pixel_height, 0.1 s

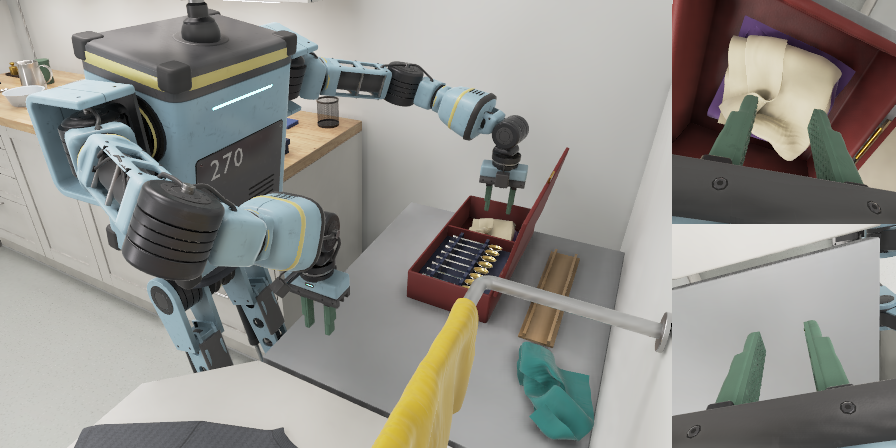R -47 649 738, 1 100 -1, -86 1 51, 34. L 412 651 1185, -1 100 0, 93 1 -36, 44. Base. Camera 750, -1 50 86, 100 2 0

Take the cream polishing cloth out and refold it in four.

R319323101 L496208097500483500500 B500500500
